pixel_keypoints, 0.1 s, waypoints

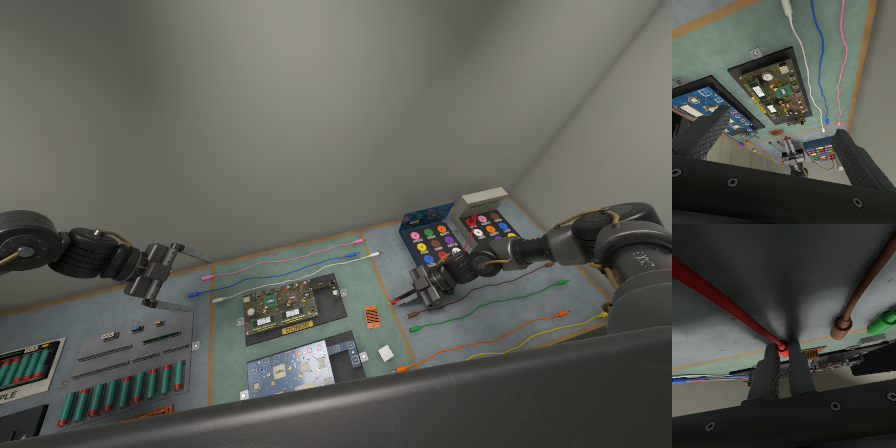R 196 235 765, -74 56 38, 27 76 -58, 11. L -341 142 598, 57 43 70, 21 -90 38, 110. Base. Head -9 53. Camera 767, 0 -60 -80

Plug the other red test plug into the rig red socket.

R596584500561607496563616505 L304562500370547501348626500 B501500500 E501500
